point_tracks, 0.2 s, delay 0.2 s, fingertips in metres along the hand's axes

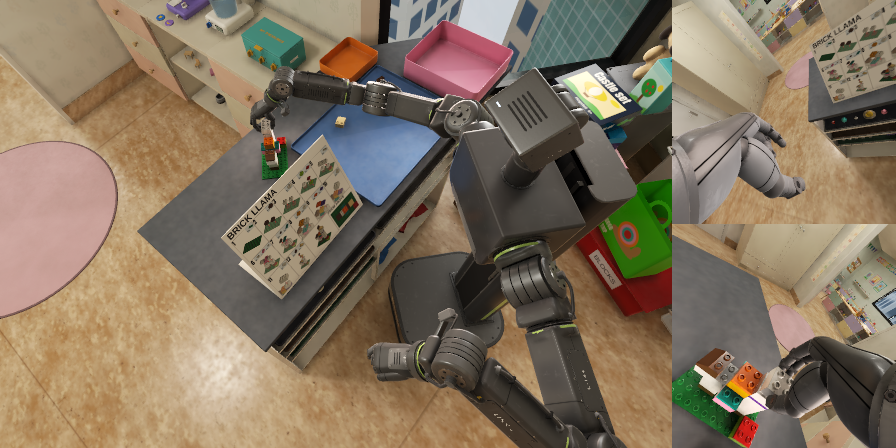R -242 -330 1311, 5 45 89, -99 11 0, 26, tips 13 18 105, 19 56 105, 5 56 105, -9 35 47, -18 35 42. L 103 265 753, 6 44 89, 99 7 -10, 30, tips 13 -10 104, 12 -69 105, 5 -37 63, -8 -34 55, -17 -32 50. Base. Camera 1157, -6 -45 -89
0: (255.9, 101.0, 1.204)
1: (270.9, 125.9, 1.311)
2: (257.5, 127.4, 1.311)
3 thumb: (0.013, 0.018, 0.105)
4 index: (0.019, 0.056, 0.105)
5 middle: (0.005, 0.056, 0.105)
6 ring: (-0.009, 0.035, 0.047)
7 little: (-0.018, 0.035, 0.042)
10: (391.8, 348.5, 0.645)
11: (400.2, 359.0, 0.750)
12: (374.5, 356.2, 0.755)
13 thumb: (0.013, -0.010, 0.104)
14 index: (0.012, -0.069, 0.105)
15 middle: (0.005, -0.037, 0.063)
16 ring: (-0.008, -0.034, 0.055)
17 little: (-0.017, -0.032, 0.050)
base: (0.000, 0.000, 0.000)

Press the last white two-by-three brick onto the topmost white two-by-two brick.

0: (256.7, 103.3, 1.212)
1: (269.5, 128.0, 1.319)
2: (260.4, 129.1, 1.319)
3 thumb: (0.014, 0.040, 0.099)
4 index: (0.018, 0.045, 0.102)
5 middle: (0.004, 0.047, 0.101)
6 ring: (-0.009, 0.036, 0.047)
7 little: (-0.018, 0.035, 0.043)
10: (392.1, 348.7, 0.645)
11: (400.5, 359.2, 0.750)
12: (374.8, 356.4, 0.755)
13 thumb: (0.012, -0.010, 0.105)
16 ring: (-0.008, -0.034, 0.054)
